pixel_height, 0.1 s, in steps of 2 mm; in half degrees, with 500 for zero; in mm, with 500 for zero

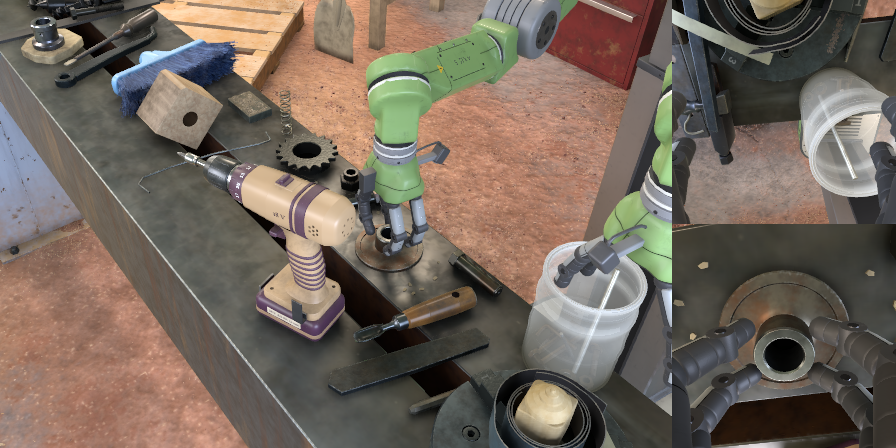R 81 714 790, 0 100 0, 49 0 -87, 36, tips 18 -27 147, 18 25 147, -18 25 147, -18 -25 147. L 298 544 475, 0 100 0, -49 0 87, 126, tips 18 74 147, 18 -74 147, -18 -74 147, -18 74 147. Camera 1627, 0 66 75, 100 0 0

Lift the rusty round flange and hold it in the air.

R389235454500500500502t500500500i500501500m500501500r500499500 L627315542
